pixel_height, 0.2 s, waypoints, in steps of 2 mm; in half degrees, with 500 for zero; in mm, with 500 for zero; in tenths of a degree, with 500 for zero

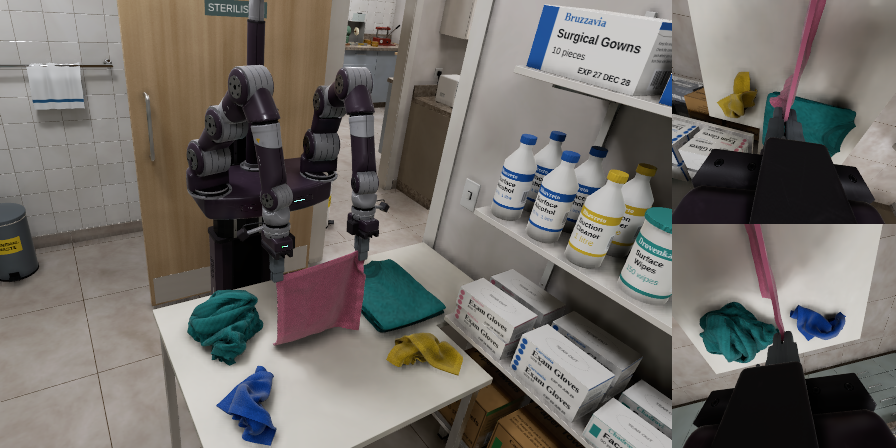R -82 735 1011, 6 99 -12, 50 -14 -85, 2. L 151 732 1147, 8 99 -12, -51 14 85, 7. Base. Camera 1815, 5 48 87, 99 -10 0

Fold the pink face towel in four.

R280287532500500500498 L365264533500500500498
